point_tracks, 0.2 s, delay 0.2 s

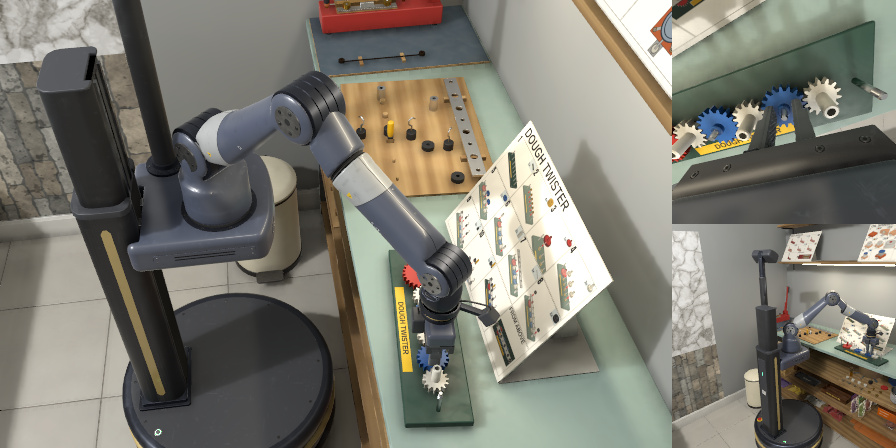R 176 231 1325, 2 71 71, -1 71 -71, 23. Base. Camera 1162, -2 -70 -71
0: (438.0, 309.8, 1.240)
1: (431.5, 341.4, 1.340)
2: (433.6, 361.2, 1.310)
base: (0.000, 0.000, 0.000)

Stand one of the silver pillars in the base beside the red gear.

0: (438.7, 277.3, 1.213)
1: (431.9, 309.7, 1.317)
2: (434.5, 334.2, 1.279)
